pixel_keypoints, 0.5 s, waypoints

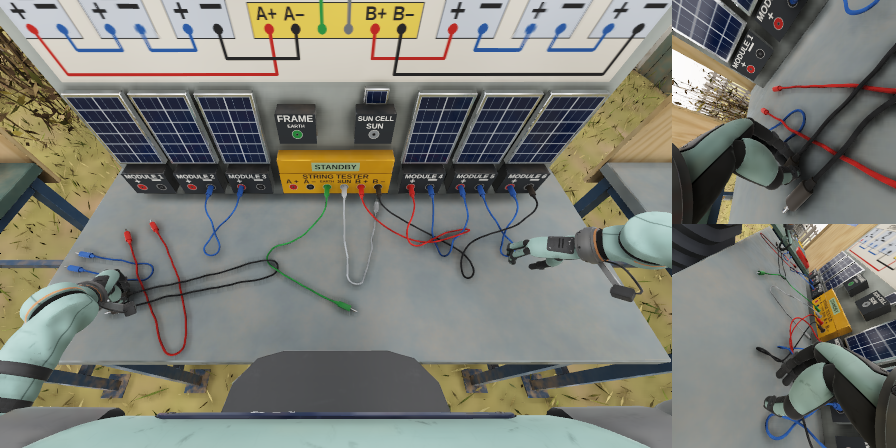R 410 84 603, 6 46 89, -91 -34 24, 26, tips 12 20 104, 18 58 105, 3 58 105. L -493 164 642, -17 58 80, 32 80 -51, 9, tips 12 -28 104, 17 -49 105, 3 -49 105. Base. Head 0 54. Camera 632, 0 -57 -82

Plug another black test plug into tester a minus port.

R721523500694561502675551499t500500500 L254556467282599475283587469t502481493i499512495m500507497 B500500500
